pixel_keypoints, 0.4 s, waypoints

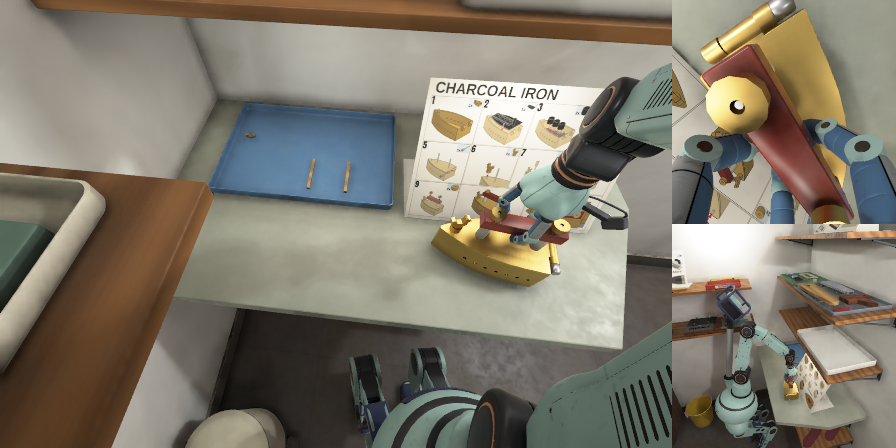R 344 3 556, 0 50 87, -96 23 -14, 20, tips 0 -17 147, 20 11 149, -13 5 146. Base. Head -7 59. Camera 597, 0 -52 -86

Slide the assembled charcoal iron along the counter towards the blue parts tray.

R721436479686494482672499484t500505499i488494494m505499498
